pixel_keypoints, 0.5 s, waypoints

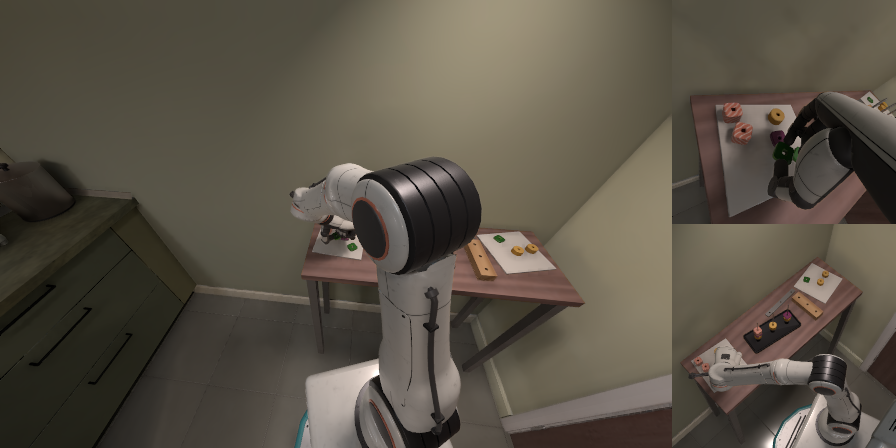R 3 53 869, -6 68 73, 80 -41 44, 13, tips 24 42 154, 25 92 156, 9 62 92, -14 58 82, -31 59 75. Base. Camera 682, 0 -73 -69

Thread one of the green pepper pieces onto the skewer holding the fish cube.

R532464438524504444527499441t500505499i500495499m500502498r499503497l500501498 B500500500
